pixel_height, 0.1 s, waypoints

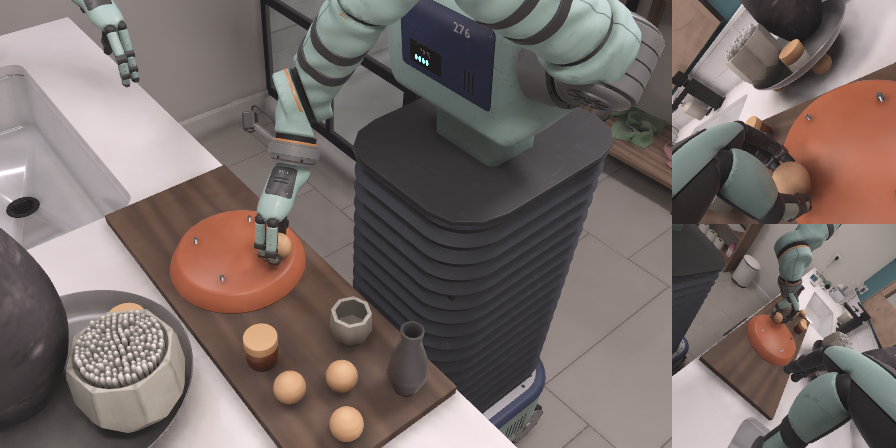R -318 499 893, 0 100 0, 55 0 -83, 81, tips 13 -10 103, 18 89 104, 3 90 105. L -78 634 647, 0 100 0, 26 1 97, 30, tips 13 -18 104, 19 -60 105, 3 -60 105. Base. Camera 696, 0 68 74, 100 0 0

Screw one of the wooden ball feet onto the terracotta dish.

R118062196500499501500t500500500 L275243063500550500486t502481495i499513497m500507498 B501499500
